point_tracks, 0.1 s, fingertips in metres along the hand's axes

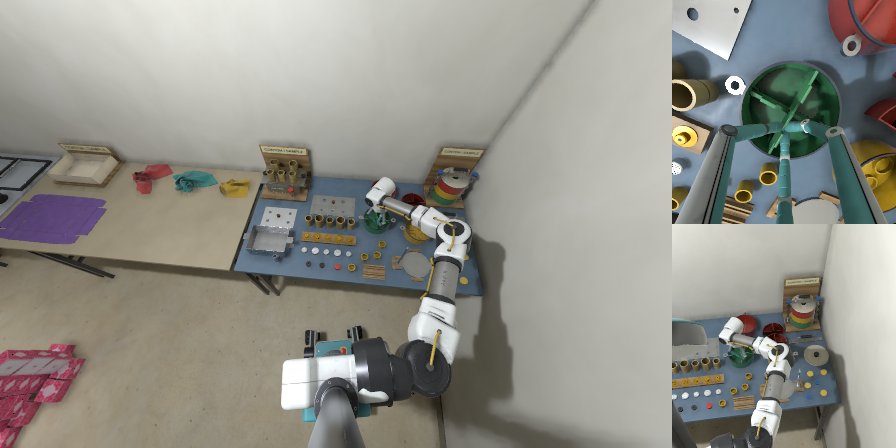R 227 -12 1228, 6 49 87, 99 8 -11, 0, tips 0 -7 199, 5 4 199, -4 4 199. Base. Head -4 59. Camera 1103, 0 -51 -86
0: (378.8, 208.9, 1.124)
1: (374.5, 220.7, 1.230)
2: (378.2, 221.0, 1.227)
3 thumb: (0.000, -0.007, 0.199)
4 index: (0.005, 0.004, 0.199)
5 middle: (-0.004, 0.004, 0.199)
base: (0.000, 0.000, 0.000)
head: (-0.070, 1.029)

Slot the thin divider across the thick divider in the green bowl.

0: (378.9, 208.8, 1.126)
1: (372.6, 220.7, 1.232)
2: (380.4, 221.3, 1.227)
3 thumb: (-0.001, 0.014, 0.190)
4 index: (-0.014, -0.011, 0.189)
5 middle: (0.016, -0.013, 0.188)
